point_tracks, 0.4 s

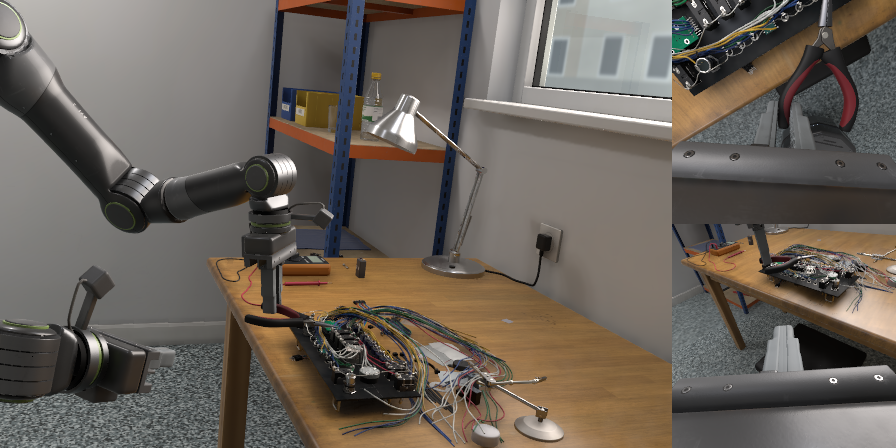R -213 164 853, 45 15 88, 86 19 -47, 0. L -103 129 1124, 0 98 18, -28 17 -94, 13. Camera 488, 10 -97 -21
0: (87.2, 357.9, 0.748)
1: (155.5, 354.1, 0.858)
2: (167.7, 358.6, 0.849)
10: (269.9, 230.1, 1.103)
11: (267.5, 305.8, 1.109)
12: (274.9, 300.2, 1.139)

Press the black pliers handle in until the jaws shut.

0: (86.2, 358.9, 0.745)
1: (154.8, 354.7, 0.856)
2: (167.0, 359.3, 0.846)
10: (273.0, 218.4, 1.193)
11: (274.2, 287.2, 1.209)
12: (275.3, 283.7, 1.228)
